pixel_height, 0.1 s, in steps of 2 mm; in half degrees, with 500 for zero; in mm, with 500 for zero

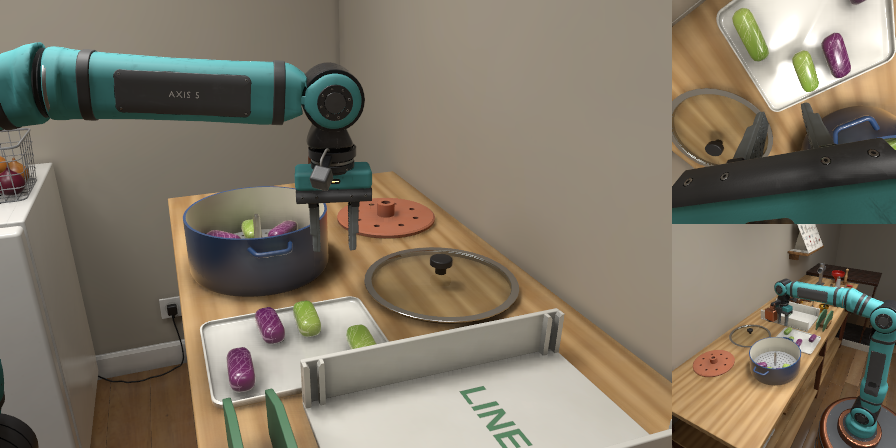R -11 378 815, 0 100 0, -100 0 -6, 44. Camera 1381, -1 39 92, 100 2 0

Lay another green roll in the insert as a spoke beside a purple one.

R350271491499486500500
